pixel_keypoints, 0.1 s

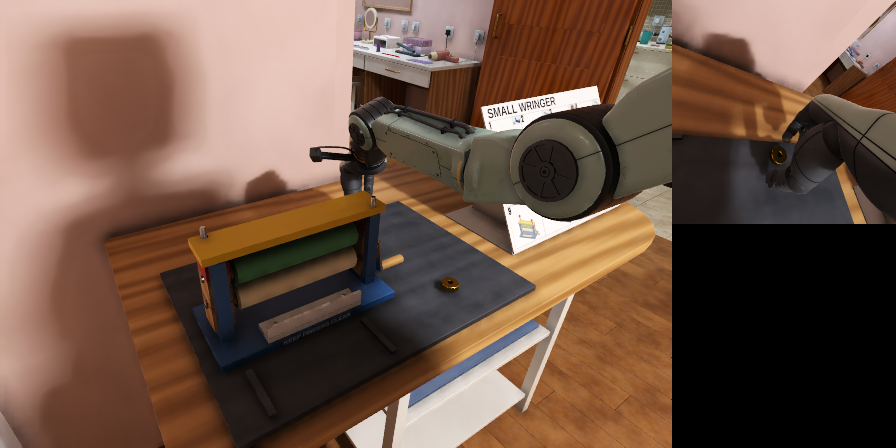R 33 -27 897, -2 86 50, -5 -50 86, 36, tips 20 18 149, 20 94 150, 8 52 89, -13 48 80. Base. Camera 474, 2 -86 -51

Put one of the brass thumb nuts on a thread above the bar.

R516408504515494507513477501t500504500i500495500m500500500r500500500 B500500500
